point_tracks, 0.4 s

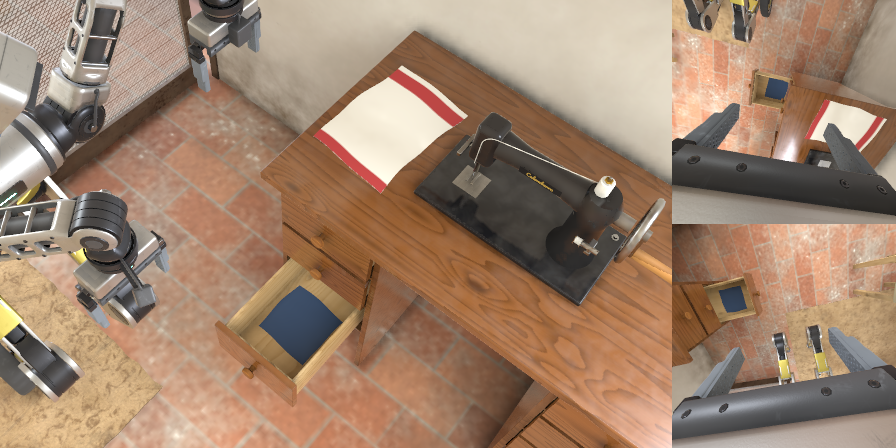R -306 101 1067, -5 50 86, -63 65 -42, 110. L -181 -272 1202, -5 50 86, 63 -65 42, 110. Camera 2006, 5 -50 -86
0: (113.9, 253.1, 0.963)
1: (163.3, 261.2, 1.094)
2: (98.2, 321.0, 1.040)
10: (221.7, 8.3, 1.099)
11: (254.3, 41.4, 1.229)
12: (200.9, 84.3, 1.175)

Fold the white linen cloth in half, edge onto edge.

0: (112.7, 250.7, 0.957)
1: (162.6, 259.1, 1.088)
2: (97.0, 319.2, 1.034)
10: (221.4, 4.8, 1.093)
11: (254.0, 38.5, 1.223)
12: (200.4, 81.4, 1.169)
